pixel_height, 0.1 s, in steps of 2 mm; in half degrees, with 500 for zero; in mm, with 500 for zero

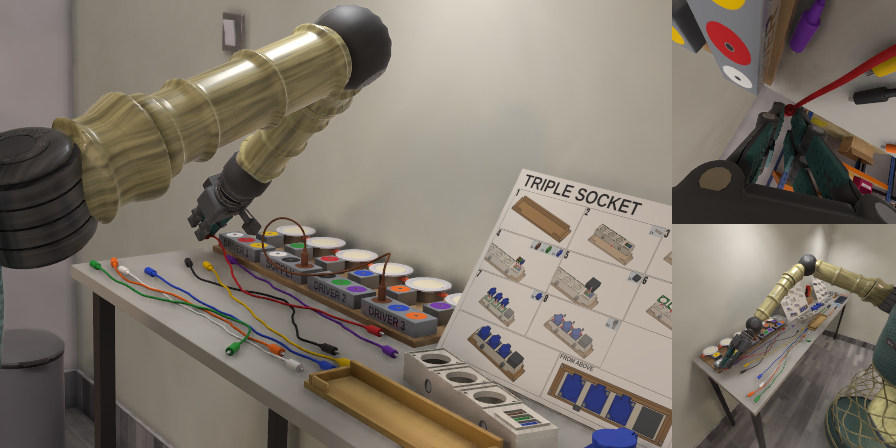R -235 516 2073, -41 58 70, -76 20 -61, 12. Camera 1422, 1 24 97, 100 -4 0

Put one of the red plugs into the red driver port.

R205216460495488485488
